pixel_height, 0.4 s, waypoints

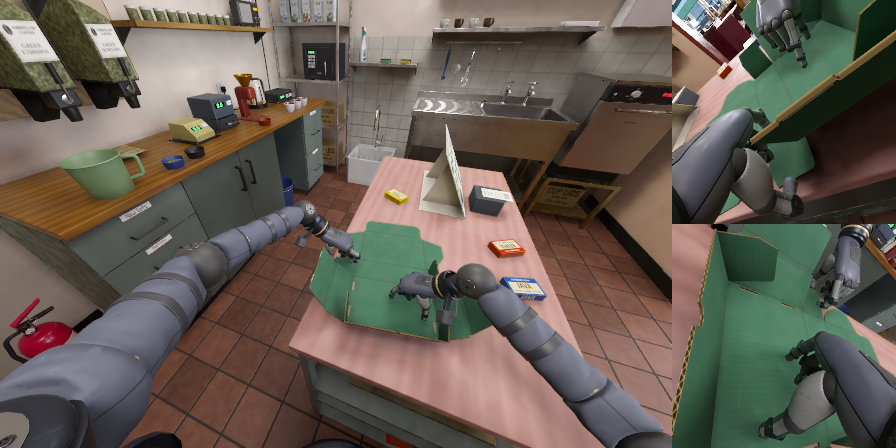R 201 582 342, 0 100 1, -76 -1 65, 59, tips 13 -4 124, 14 96 126, 6 43 73, -10 41 65, -22 39 58. L 22 584 503, 10 99 -1, -97 10 20, 30, tips 16 -15 107, 16 -77 107, 7 -43 74, -10 -40 66, -22 -39 59. Base. Camera 597, 0 64 77, 100 0 0

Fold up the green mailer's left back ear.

R405308001497500499499t502501500i501501500m500500500r500500500l501500499 L348256044500500500498t499497499i500501500m500500499r500499499l501500500 B500500500
